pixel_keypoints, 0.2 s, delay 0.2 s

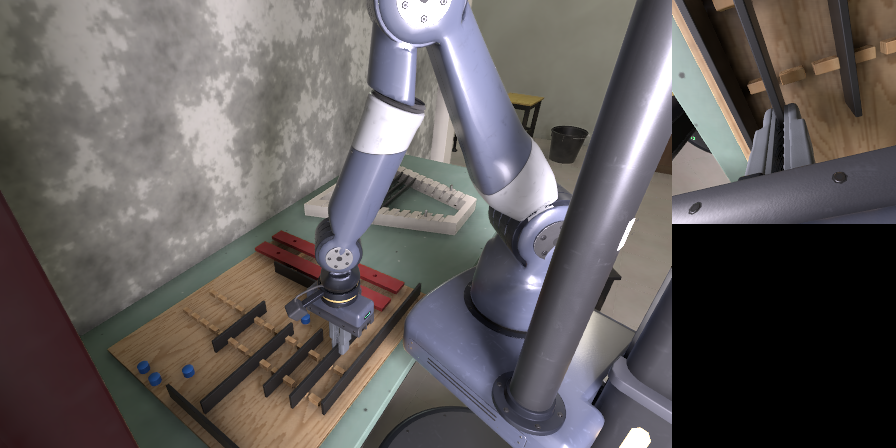R 8 220 709, 2 85 53, -80 -30 52, 5. Base. Camera 615, -3 -85 -53

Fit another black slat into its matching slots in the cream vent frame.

R501546489506628494497622490
